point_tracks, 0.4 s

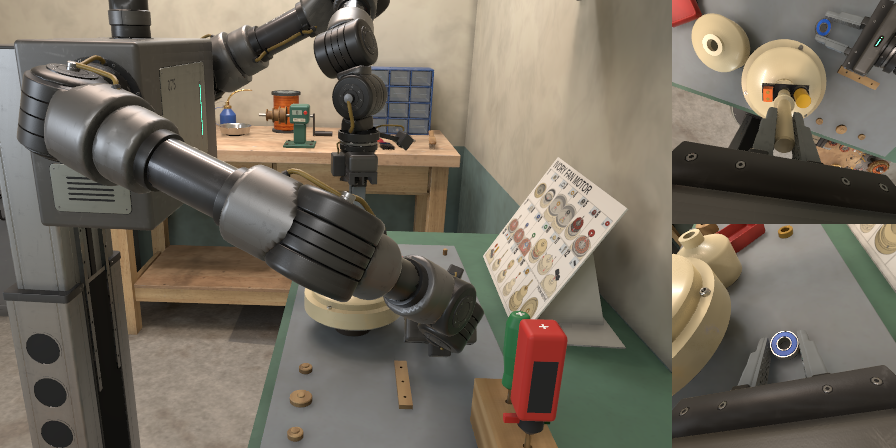R 170 196 1026, 3 28 96, 100 3 -4, 34. L 36 -11 1006, -2 95 31, 12 31 -94, 18. Base. Camera 539, 2 -95 -32
0: (440.5, 325.5, 0.911)
1: (415.3, 332.4, 1.027)
2: (445.5, 333.5, 1.025)
10: (357.5, 148.5, 0.969)
11: (357.2, 219.8, 0.988)
12: (353.8, 213.2, 1.024)
base: (0.000, 0.000, 0.000)

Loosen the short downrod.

0: (440.5, 325.4, 0.911)
1: (418.0, 332.5, 1.027)
2: (442.8, 333.4, 1.025)
10: (357.5, 148.7, 0.968)
11: (363.1, 218.0, 1.000)
12: (348.2, 215.3, 1.013)
